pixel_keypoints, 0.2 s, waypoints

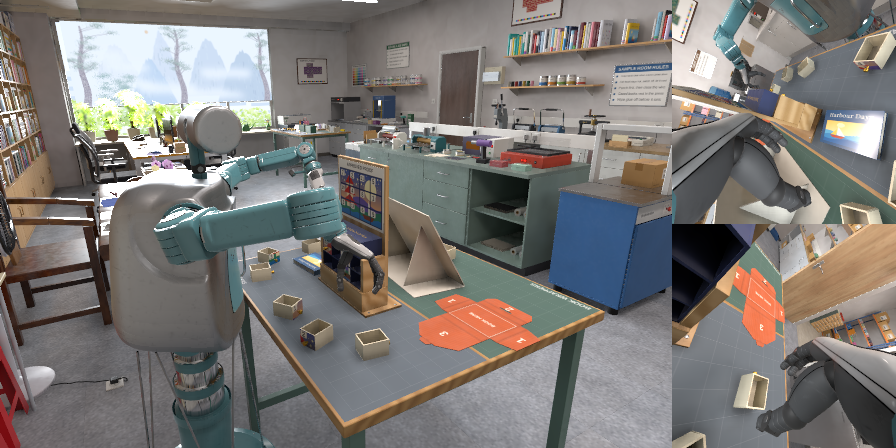R 55 160 1057, -3 100 -2, 99 3 -16, 72, tips 15 4 125, 21 90 126, 4 91 126. L -42 -71 1597, 37 87 33, -16 -30 94, 68, tips 15 -5 124, 21 -88 125, 4 -88 125. Base. Camera 628, -3 -95 -30

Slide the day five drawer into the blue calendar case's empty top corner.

R531526485508591500545602475t499500500i500500500m500501500 L476429500487466503490476497t500501500i500500500m500500500 B500500500
